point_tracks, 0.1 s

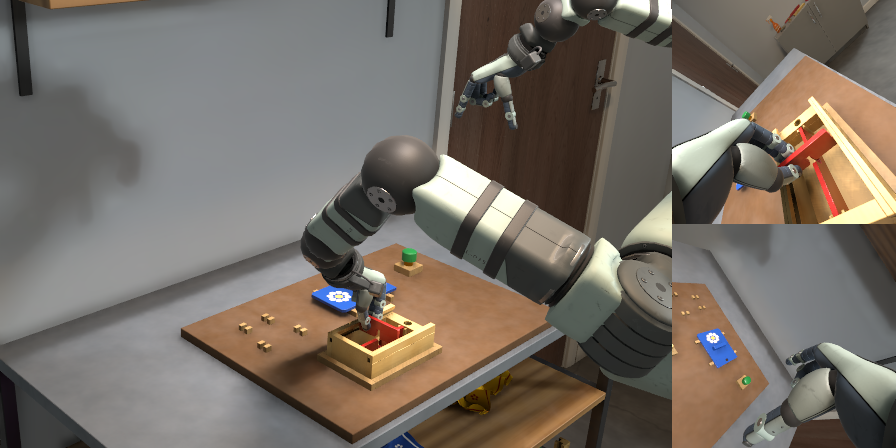R 250 -177 1514, -4 92 38, -83 -25 50, 61, tips 13 -11 103, 13 89 104, 5 36 63, -8 34 55. L 55 155 1439, 4 91 42, -54 37 -75, 2, tips 12 -30 104, 20 -43 105, 5 -45 105, -9 -36 47. Base. Camera 771, 4 -92 -38
0: (492.0, 45.8, 1.468)
1: (506.4, 121.8, 1.494)
2: (462.5, 112.8, 1.534)
3: (0.013, -0.011, 0.103)
4: (0.013, 0.089, 0.104)
5: (0.005, 0.036, 0.063)
6: (-0.008, 0.034, 0.055)
10: (367.2, 252.8, 1.389)
11: (365.7, 323.2, 1.431)
12: (372.8, 317.0, 1.447)
13: (0.012, -0.030, 0.104)
14: (0.020, -0.043, 0.105)
15: (0.005, -0.045, 0.105)
16: (-0.009, -0.036, 0.047)
base: (0.000, 0.000, 0.000)

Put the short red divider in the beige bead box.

0: (492.2, 45.8, 1.468)
1: (506.5, 121.8, 1.494)
2: (462.6, 112.7, 1.534)
3: (0.013, -0.010, 0.103)
5: (0.005, 0.037, 0.062)
6: (-0.008, 0.034, 0.056)
10: (367.3, 254.3, 1.393)
11: (366.5, 324.5, 1.435)
12: (373.9, 319.1, 1.449)
13: (0.014, -0.039, 0.101)
14: (0.018, -0.036, 0.103)
15: (0.005, -0.042, 0.104)
